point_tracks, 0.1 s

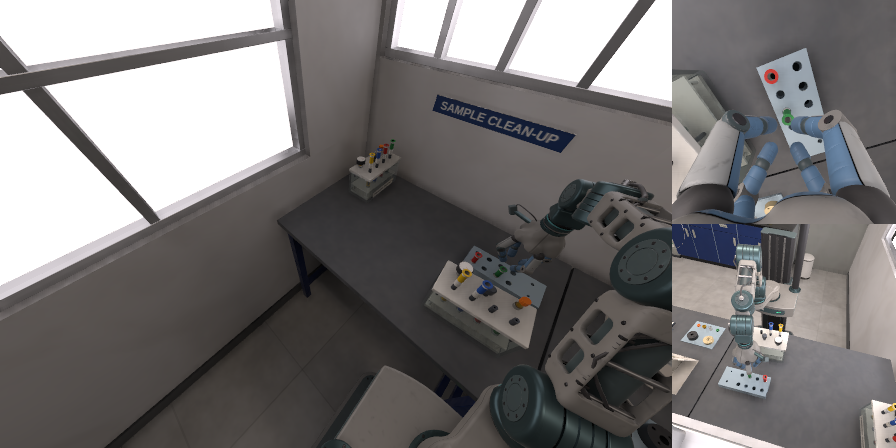R 544 110 684, 1 63 78, 95 24 -21, 32, tips 0 -26 158, 26 0 158, 0 25 158, -25 0 158. Base. Camera 733, 0 -65 -76
0: (540.9, 236.0, 0.590)
1: (503.7, 256.7, 0.689)
2: (522.7, 261.4, 0.678)
3: (0.000, -0.026, 0.158)
4: (0.026, 0.000, 0.158)
5: (0.000, 0.025, 0.158)
6: (-0.025, 0.000, 0.158)
base: (0.000, 0.000, 0.000)

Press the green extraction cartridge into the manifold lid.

0: (534.2, 240.1, 0.617)
1: (499.6, 260.2, 0.714)
2: (517.8, 264.9, 0.703)
3: (0.000, -0.025, 0.157)
4: (0.026, 0.000, 0.157)
5: (0.000, 0.026, 0.157)
